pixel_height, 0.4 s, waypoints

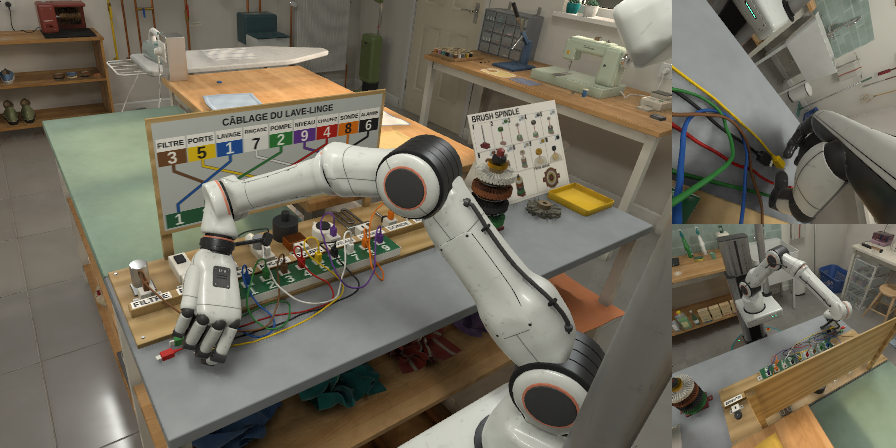R -219 713 701, -41 91 -11, 39 7 -92, 12, tips 24 43 154, 25 91 156, 9 62 106, -14 58 93, -30 55 84. Base. Camera 727, 3 51 86, 100 -6 0

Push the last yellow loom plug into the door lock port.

R200357007500500500499t500500500i500500500m500500500r500500500l500500499 B500500500
